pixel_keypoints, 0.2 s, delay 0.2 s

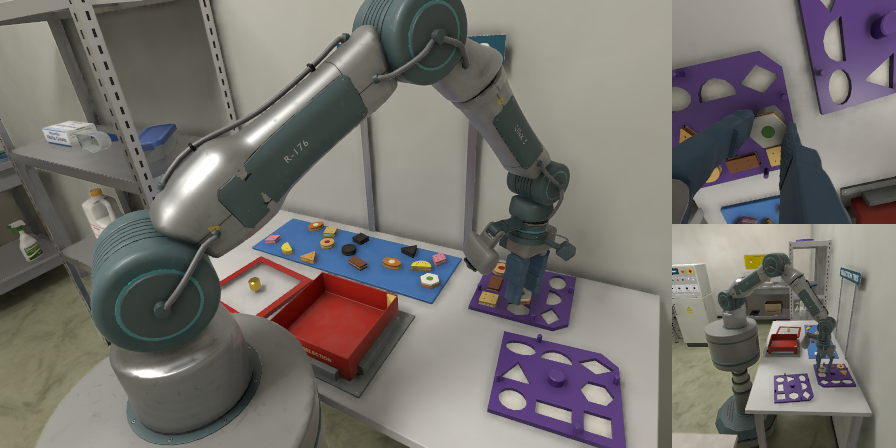R 359 144 827, 3 90 44, -87 24 -43, 38. Base. Camera 611, -11 -87 -48

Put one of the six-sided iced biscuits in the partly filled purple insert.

R687530499686601498668614502 B500500500
